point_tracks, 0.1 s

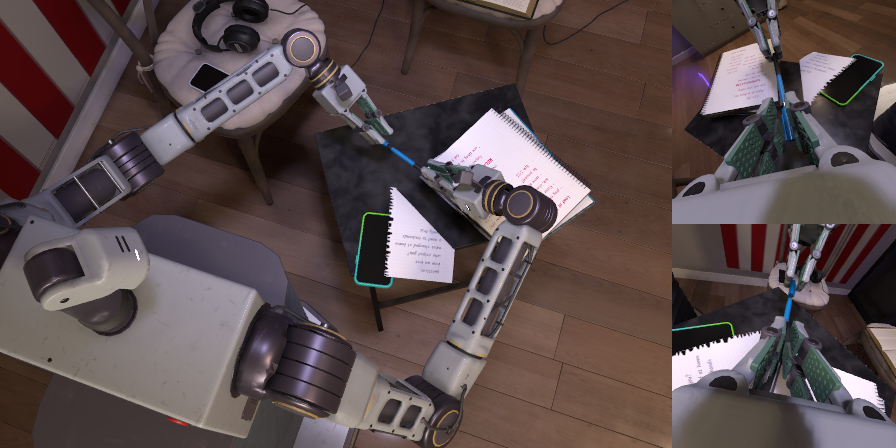R 199 -99 1389, -61 -32 72, 64 -74 21, 8. L 84 -188 1429, 67 67 34, -64 74 -21, 14. Camera 2085, -7 -33 -94
0: (480.9, 190.8, 1.303)
1: (430.5, 178.6, 1.386)
2: (439.0, 168.3, 1.392)
10: (337.3, 88.5, 1.388)
11: (371.0, 137.3, 1.425)
12: (381.3, 125.4, 1.432)

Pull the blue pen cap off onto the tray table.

0: (480.8, 190.8, 1.303)
1: (431.6, 177.0, 1.387)
2: (437.7, 169.7, 1.391)
10: (331.3, 83.8, 1.392)
11: (367.2, 130.2, 1.431)
12: (373.3, 123.2, 1.435)
